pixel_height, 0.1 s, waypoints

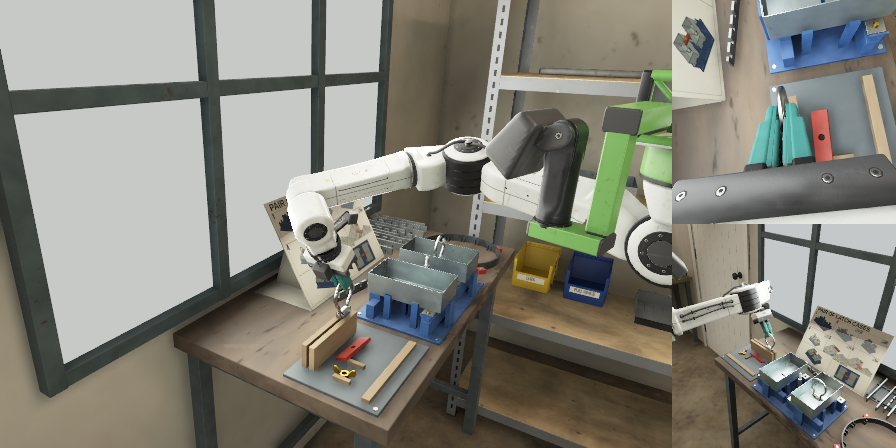R 27 483 957, 30 82 49, 85 0 -52, 7. Base. Camera 630, 1 34 94, 100 -2 0

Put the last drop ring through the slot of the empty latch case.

R342273167500501500493 B500500500
